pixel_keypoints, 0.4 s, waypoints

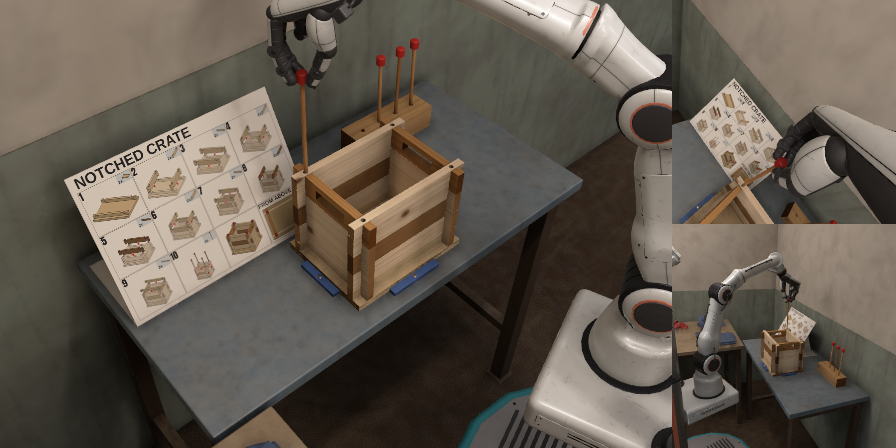R -54 -243 1209, -2 66 75, -87 -38 31, 10, tips 21 50 176, 34 82 178, 9 81 178, -15 61 80, -31 59 73. Base. Camera 1925, 0 -69 -72

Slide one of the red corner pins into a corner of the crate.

R466187507472287508461281505t502507498i499494498m500498500r500500500l501500500 B500500500
